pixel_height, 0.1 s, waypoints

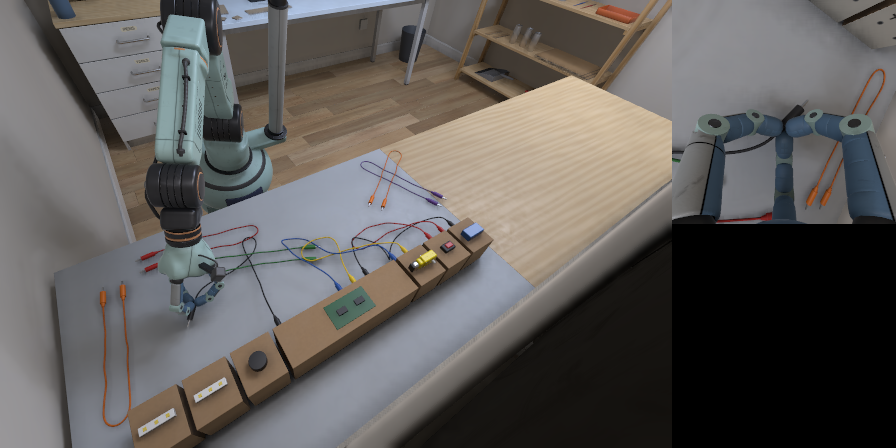R -252 596 258, -4 89 -45, -90 -22 -37, 4, tips 0 -10 133, 9 6 132, -8 5 133. Base. Camera 636, 5 78 63, 100 -6 0

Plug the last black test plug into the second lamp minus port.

R191304047500500500496t500504497i500500500m504495496 B500500500
